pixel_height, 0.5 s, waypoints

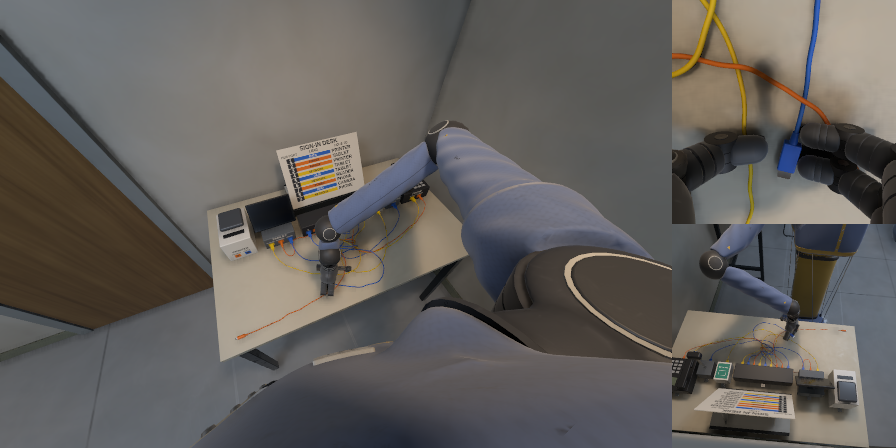R -33 935 403, -4 100 6, -9 5 -99, 25, tips 0 -25 159, 15 22 159, -15 23 160. Base. Camera 938, 0 79 61, 100 0 0

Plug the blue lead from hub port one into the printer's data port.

R328280000501500500488t500506500i500494501m500492500 B500500500
